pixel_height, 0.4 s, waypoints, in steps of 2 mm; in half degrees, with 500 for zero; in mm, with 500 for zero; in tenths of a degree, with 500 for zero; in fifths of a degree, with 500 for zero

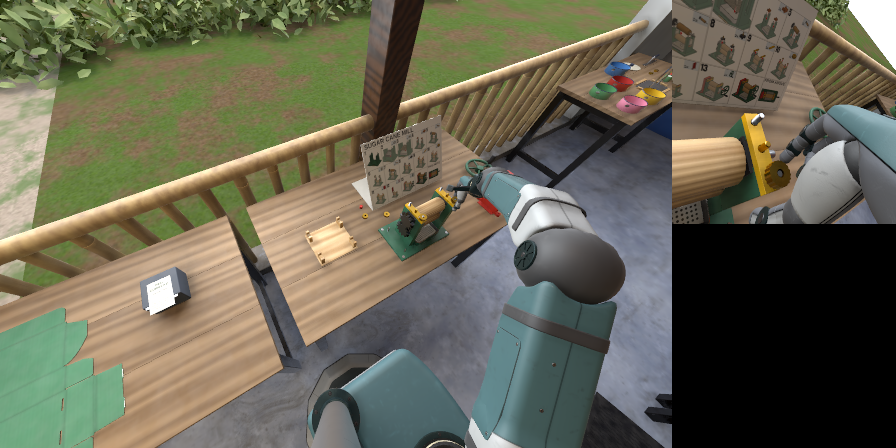R 429 652 518, 0 100 -3, 34 3 94, 34, tips 15 13 124, 15 81 126, 6 43 74. Base. Head 60 57. Camera 1628, 0 84 54, 100 0 0

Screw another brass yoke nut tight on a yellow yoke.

R454202488499501501499t500500500i500501500m500500499 B500500500 E500500
